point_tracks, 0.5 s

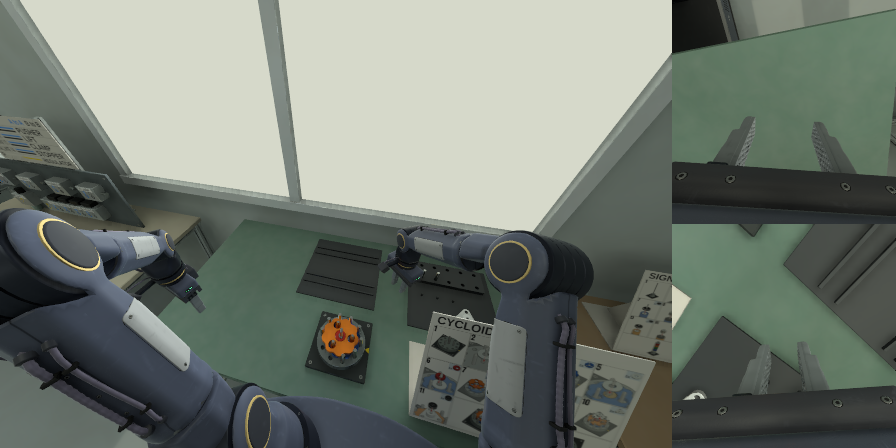R 215 210 769, 0 76 65, -52 -56 65, 28. L -406 221 634, 0 76 65, -87 -32 37, 60. Base. Camera 762, 0 -76 -65
0: (404.5, 261.4, 0.691)
1: (402.4, 289.3, 0.754)
2: (392.7, 279.1, 0.785)
10: (171.5, 275.4, 0.555)
11: (183.0, 294.9, 0.648)
12: (200.7, 307.7, 0.619)
base: (0.000, 0.000, 0.000)

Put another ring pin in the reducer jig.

0: (435.2, 250.6, 0.734)
1: (431.3, 277.3, 0.798)
2: (420.0, 268.9, 0.827)
10: (171.6, 275.4, 0.555)
11: (183.0, 294.9, 0.648)
12: (200.7, 307.7, 0.619)
